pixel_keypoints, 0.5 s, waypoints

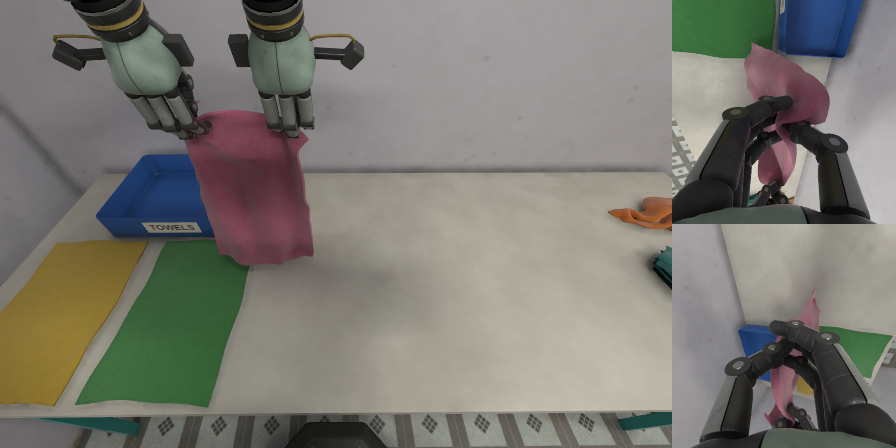R -64 -161 431, -1 36 93, 1 93 -36, 0, tips 0 2 140, 23 -6 141, 0 12 148, -23 0 144. L -228 -161 430, 0 36 93, -1 -93 36, 0, tips 0 4 142, 23 1 142, 0 -14 147, -23 -4 144. Base. Head 0 48. Camera 665, 0 -67 -74

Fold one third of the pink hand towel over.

R484228597488317577487332582t500513492i500500500m500482492r500495497 L355228596391319575390330583t500483490i500503499m500518493r500507497 B500500500
